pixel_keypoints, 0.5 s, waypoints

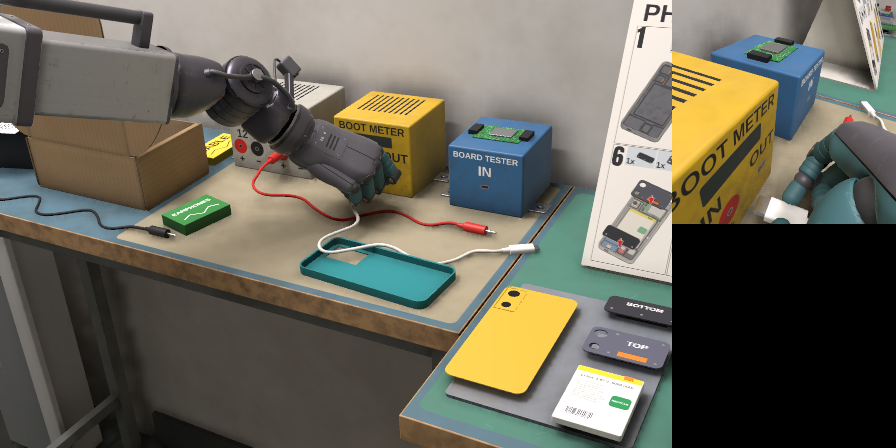R 43 -47 1134, 27 52 81, 90 16 -41, 0, tips 18 34 104, 19 60 104, 7 33 74, -8 29 67, -17 31 59. Base. Camera 505, -8 -88 -46

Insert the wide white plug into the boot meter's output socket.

R529351489541439488558445485t501508496i501493496m500500497r500500496l500500499 B500500500
